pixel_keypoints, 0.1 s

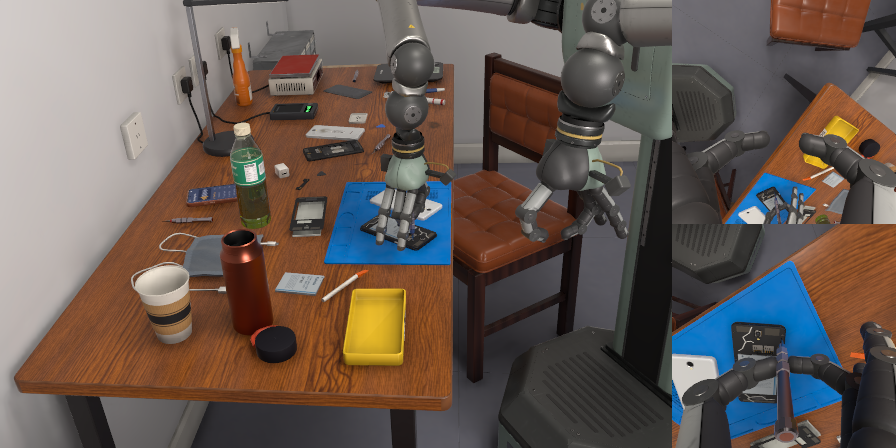R 146 -5 1406, 8 86 50, -54 46 -70, 5, tips 0 -13 129, 23 81 144, 0 10 131, -23 81 144. L 310 21 1030, -9 90 42, -92 9 -38, 26, tips 0 23 129, 23 -102 129, 0 -21 131, -23 -102 129. Base. Camera 770, -8 -87 -49

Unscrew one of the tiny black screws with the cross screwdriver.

R570411501576492497568497504t500520486i500501500m500467464r500501500 L734403500701523499729518501t500501500i500500500m500500500 B500500500
